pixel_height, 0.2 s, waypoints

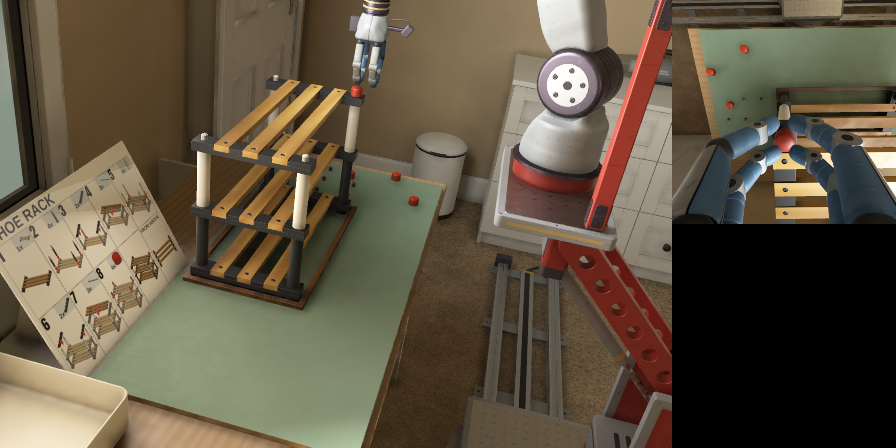R 126 486 1570, 1 100 0, -25 0 -97, 8, tips 18 -12 147, 18 12 147, -18 13 147, -18 -10 147. Base. Camera 855, 5 49 87, 99 -11 0

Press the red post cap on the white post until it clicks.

R365080364500501501492t500507500i500492500m500492500r500506500 B500499500
